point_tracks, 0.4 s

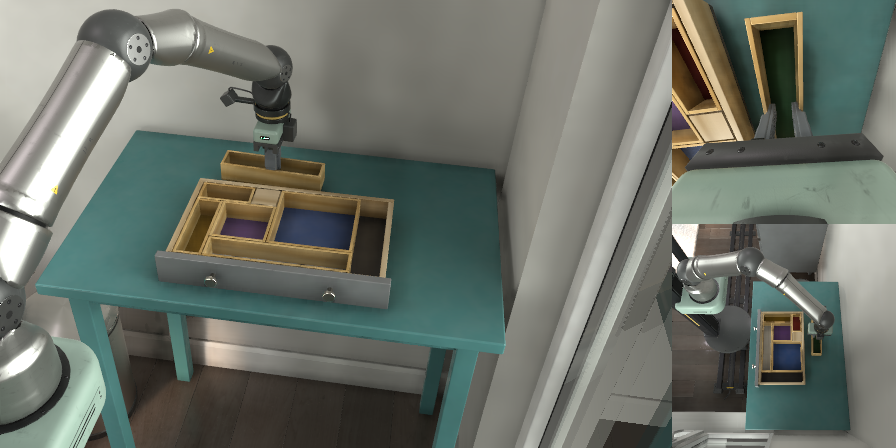R -126 -113 1438, -4 77 64, 18 -63 76, 22. Camera 884, 4 -77 -64
0: (271.3, 115.2, 1.361)
1: (269.8, 172.9, 1.422)
2: (275.0, 160.9, 1.454)

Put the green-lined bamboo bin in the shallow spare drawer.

0: (274.4, 87.6, 1.314)
1: (271.2, 149.3, 1.373)
2: (279.7, 135.7, 1.410)
